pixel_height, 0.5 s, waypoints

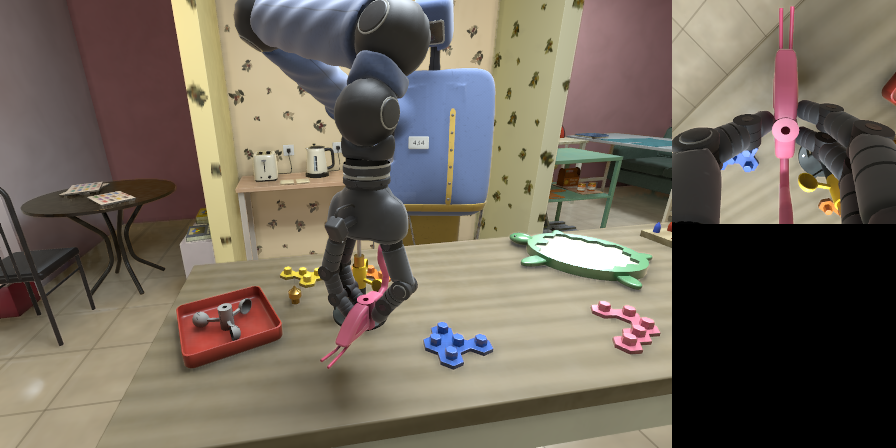R 34 282 431, 0 100 -1, -81 0 59, 20, tips 0 -21 176, 15 21 178, -15 21 178. Camera 403, -1 34 94, 100 4 0

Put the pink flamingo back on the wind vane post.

R364238209500451500485t500509497i500493497m500493498
